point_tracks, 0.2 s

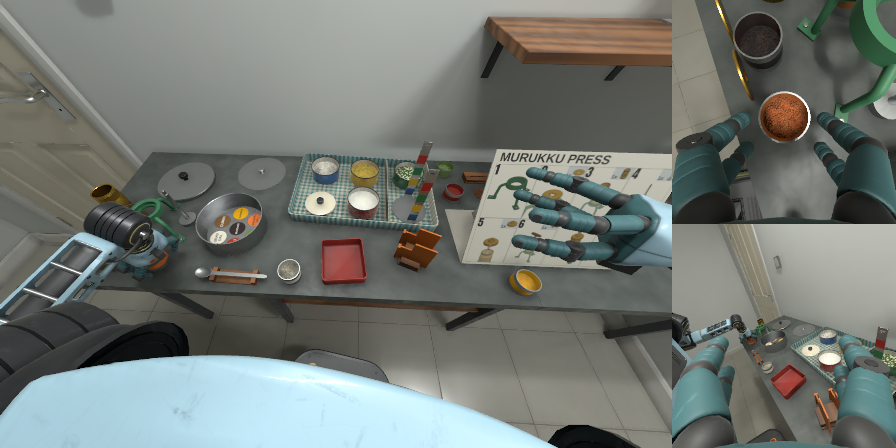R 257 -26 294, -84 -35 42, 55 -50 67, 112, tips 19 -66 131, 19 66 131, -19 66 131, -19 -66 131. L -472 89 584, -39 39 83, 37 -76 53, 68, tips 19 42 131, 19 -43 131, -19 -43 131, -19 43 131. Base. Head 12 55. Camera 1374, 0 -57 -82
0: (664.9, 237.8, 0.243)
1: (533.8, 229.8, 0.250)
2: (529.7, 183.9, 0.338)
3: (0.019, -0.066, 0.131)
4: (0.019, 0.066, 0.131)
5: (-0.019, 0.066, 0.131)
6: (-0.019, -0.066, 0.131)
10: (138.5, 242.2, 0.485)
11: (167.0, 243.3, 0.608)
12: (139.7, 271.8, 0.561)
13: (0.019, 0.042, 0.131)
14: (0.019, -0.043, 0.131)
15: (-0.019, -0.043, 0.131)
16: (-0.019, 0.043, 0.131)
base: (0.000, 0.000, 0.000)
head: (0.206, 0.961)

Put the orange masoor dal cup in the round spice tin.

0: (664.5, 237.7, 0.243)
1: (533.5, 229.7, 0.250)
2: (529.5, 183.8, 0.338)
10: (142.0, 245.0, 0.494)
11: (169.5, 245.4, 0.617)
12: (142.8, 273.7, 0.570)
